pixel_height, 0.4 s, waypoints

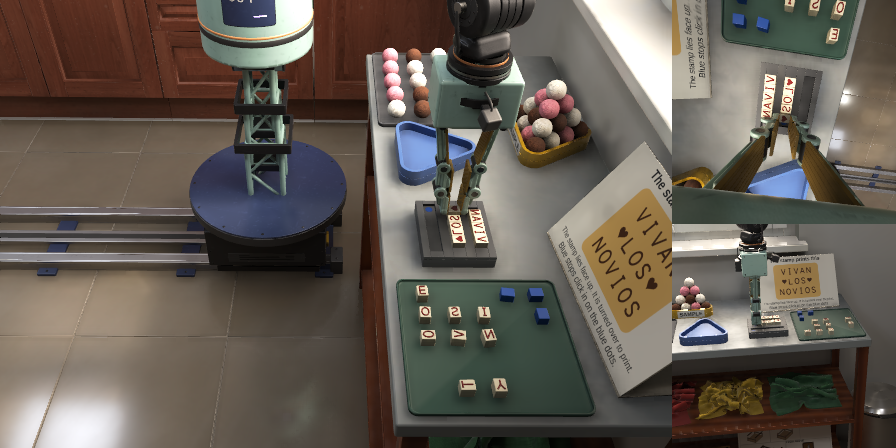R 205 693 817, 0 100 0, -100 0 -1, 19. Base. Camera 751, 1 68 73, 100 -1 0

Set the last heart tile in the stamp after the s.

R453201052500500500491 B500500500
